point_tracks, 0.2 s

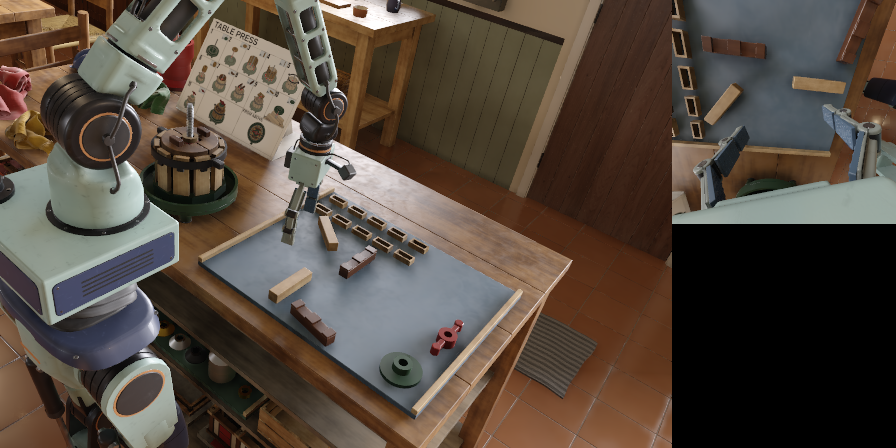R -78 -1 1241, -20 80 56, -29 50 -82, 122. Base. Camera 830, 15 -81 -56
0: (308.1, 174.2, 1.174)
1: (309.2, 206.6, 1.299)
2: (286.3, 240.2, 1.183)
base: (0.000, 0.000, 0.000)

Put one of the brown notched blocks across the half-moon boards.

0: (336.1, 183.5, 1.194)
1: (341.3, 214.7, 1.322)
2: (309.3, 248.0, 1.202)
